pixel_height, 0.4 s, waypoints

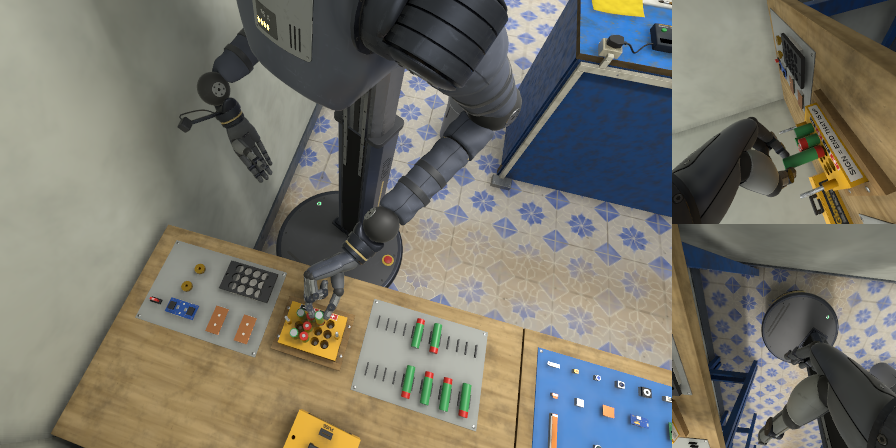R -200 776 526, 61 37 -70, -21 93 31, 96, tips 15 -12 123, 21 106 124, 4 106 125, -13 107 122, -28 104 102. L -40 747 158, -11 43 -90, 99 2 -12, 5, tips 15 -33 124, 15 -61 126, 7 -45 62, -10 -43 56, -22 -42 51. Base. Camera 847, -1 90 44, 100 1 0

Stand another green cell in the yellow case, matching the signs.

R260171071500500500500 L319312093500500500495t501491497i501508498m500500501r500500500l501501501 B500500501
